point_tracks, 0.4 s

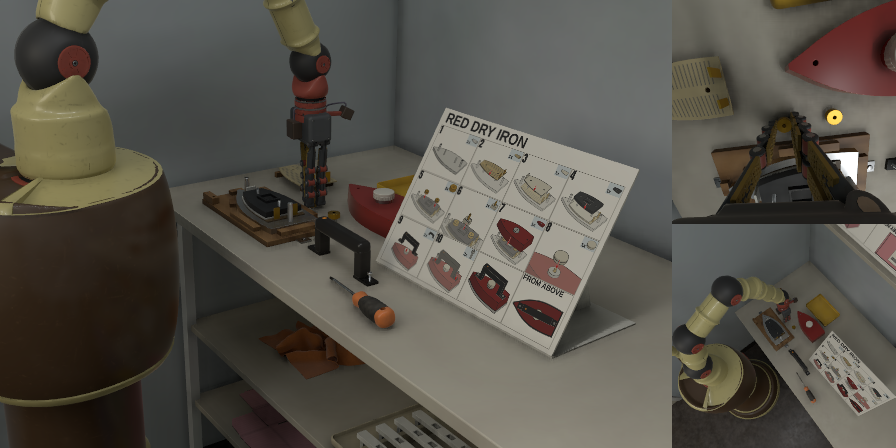R -52 -61 1979, 0 93 37, 47 33 -82, 22. Base. Camera 701, 1 -93 -37
0: (309.7, 137.6, 1.934)
1: (305.5, 190.6, 1.996)
2: (314.6, 196.7, 1.962)
base: (0.000, 0.000, 0.000)

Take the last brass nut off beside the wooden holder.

0: (309.9, 138.5, 1.935)
1: (304.6, 190.6, 2.001)
2: (315.9, 198.3, 1.958)
